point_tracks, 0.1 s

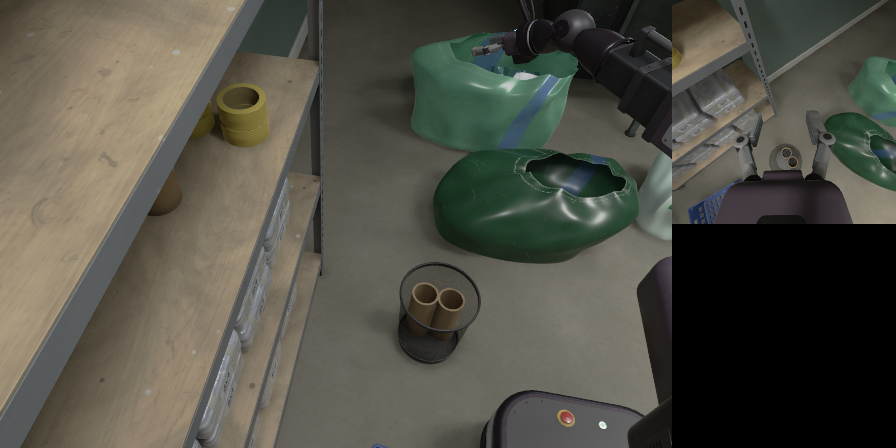R 310 -369 1099, -57 -14 81, 74 -51 43, 49. Camera 1743, 2 -63 -77
0: (534.9, 37.1, 1.002)
1: (473.9, 51.6, 1.084)
2: (494.3, 39.4, 1.114)

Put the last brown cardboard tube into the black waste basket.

0: (531.7, 37.3, 1.001)
1: (470.8, 51.6, 1.083)
2: (491.2, 39.4, 1.113)
